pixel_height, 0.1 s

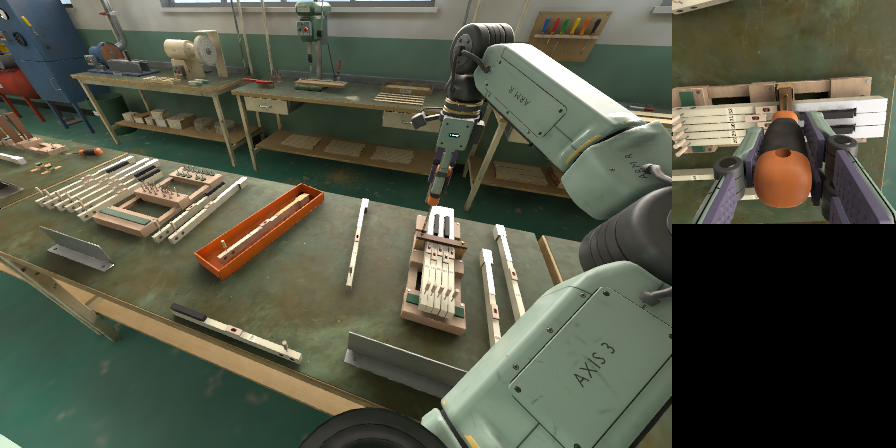R 233 295 488, 0 100 0, 39 0 92, 31. Base. Camera 538, 0 66 76, 100 0 0

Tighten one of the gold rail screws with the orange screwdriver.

R437181242500560500491 B500500500
